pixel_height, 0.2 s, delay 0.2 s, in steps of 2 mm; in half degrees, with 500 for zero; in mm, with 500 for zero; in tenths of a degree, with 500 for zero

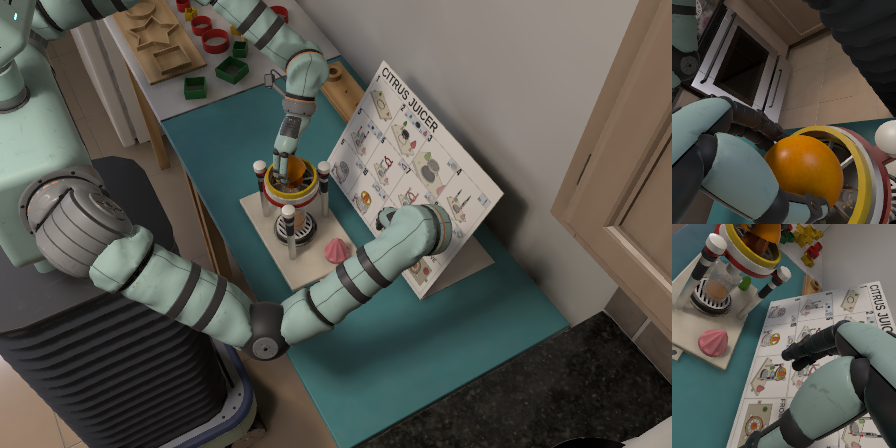R 87 966 658, 0 100 0, -21 0 98, 81, tips 12 -8 104, 18 86 105, 3 86 105. L -101 982 859, 1 100 -1, 30 0 95, 51, tips 17 -8 104, 17 -71 105, 3 -71 104. Base. Camera 1999, -1 81 59, 100 1 0

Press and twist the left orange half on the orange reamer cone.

R388245517500500500500t500500500i500500500m500500500 L287168506501450501485t499466492i500521497m501512499 B500500500
